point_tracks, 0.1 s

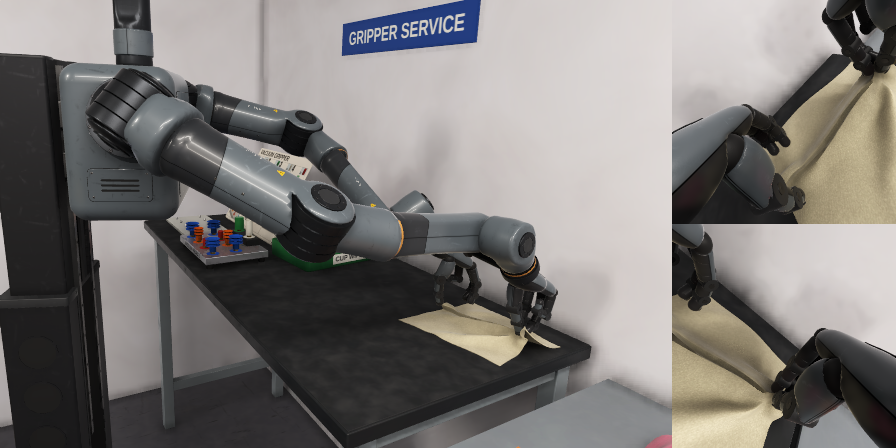R 359 196 974, -3 96 26, 81 -13 57, 0, tips 16 36 122, 24 48 124, 6 48 121, -14 43 56. L 261 161 1112, -3 97 23, -95 5 -31, 54, tips 16 -12 123, 27 -82 125, 6 -82 124, -13 -40 67. Base. Camera 452, 4 -97 -24
0: (530.0, 266.4, 0.942)
1: (518.5, 326.5, 0.968)
2: (524.8, 324.0, 0.979)
3: (0.016, 0.036, 0.122)
4: (0.024, 0.048, 0.124)
5: (0.006, 0.048, 0.121)
6: (-0.014, 0.043, 0.056)
10: (458.3, 243.8, 1.084)
11: (438.8, 298.0, 1.101)
12: (468.3, 294.9, 1.124)
13: (0.016, -0.012, 0.123)
14: (0.027, -0.082, 0.125)
15: (0.006, -0.082, 0.124)
16: (-0.013, -0.040, 0.067)
base: (0.000, 0.000, 0.000)

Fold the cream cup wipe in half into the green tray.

0: (530.0, 266.5, 0.942)
1: (518.5, 326.6, 0.968)
2: (524.8, 324.0, 0.979)
3: (0.021, 0.063, 0.109)
4: (0.023, 0.030, 0.116)
5: (0.006, 0.040, 0.116)
6: (-0.013, 0.043, 0.056)
10: (458.2, 249.9, 1.087)
11: (439.0, 303.9, 1.104)
12: (468.3, 300.6, 1.126)
16: (-0.013, -0.040, 0.066)
